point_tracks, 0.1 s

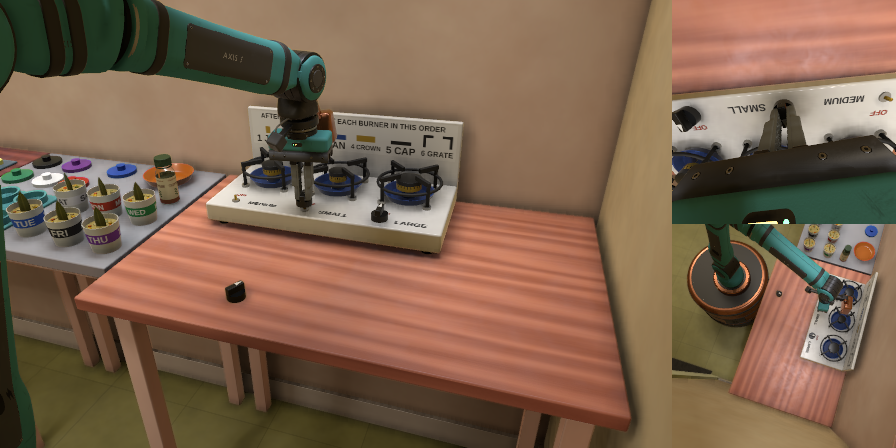R -62 -60 1018, 3 88 48, -98 -7 18, 9. Camera 522, -2 -88 -48
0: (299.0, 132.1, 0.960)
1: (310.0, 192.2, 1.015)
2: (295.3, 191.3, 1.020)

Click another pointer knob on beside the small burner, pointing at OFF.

0: (299.4, 135.7, 0.963)
1: (308.0, 195.4, 1.018)
2: (298.1, 194.5, 1.023)
